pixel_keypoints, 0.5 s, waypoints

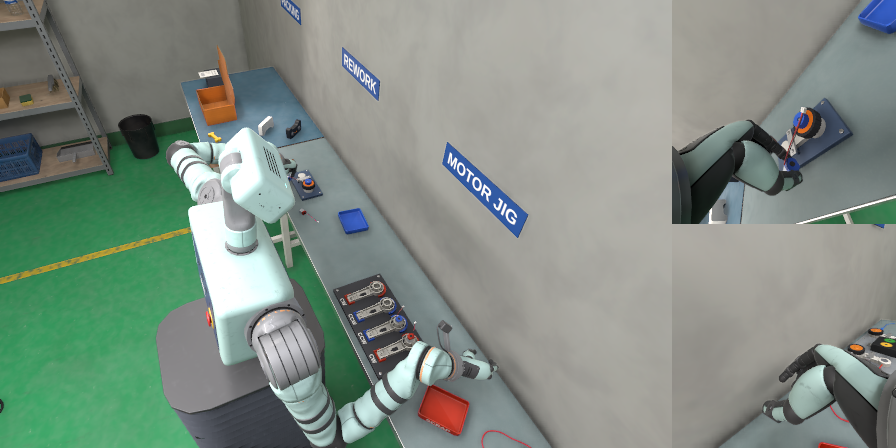R 352 321 985, 45 -1 89, 82 41 -41, 18, tips 13 18 104, 13 61 105, 6 37 62. L -186 -182 1617, -12 57 82, -75 49 -45, 7, tips 13 -25 104, 13 -52 106, 5 -38 53. Base. Camera 1080, 0 -71 -70

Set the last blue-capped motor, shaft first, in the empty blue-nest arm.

R637722500638692499651703502t500500500i500500500m500501499 L463415447467457437470455434t501485495i502515495m500500500 B500500500
